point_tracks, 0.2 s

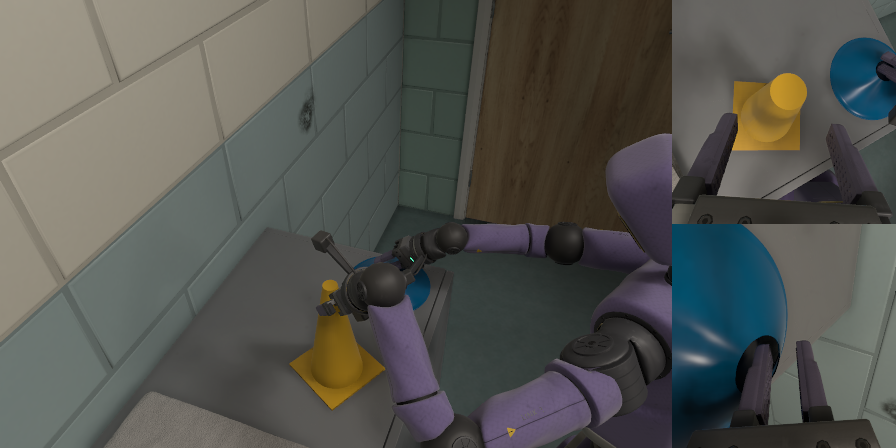R 107 91 1163, -74 35 58, -61 -71 -35, 18. L 9 124 864, -30 23 93, 81 -45 37, 68. Camera 867, -5 -78 -63
0: (427.0, 246.3, 1.094)
1: (387.1, 269.1, 1.170)
2: (377.3, 257.5, 1.157)
10: (365.9, 289.3, 0.753)
11: (361.2, 283.9, 0.880)
12: (318.8, 310.4, 0.848)

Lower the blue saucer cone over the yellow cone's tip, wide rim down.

0: (420.5, 248.8, 1.105)
1: (381.3, 271.2, 1.181)
2: (371.6, 259.8, 1.167)
10: (362.2, 302.0, 0.741)
11: (364.3, 286.5, 0.868)
12: (321.7, 316.6, 0.846)
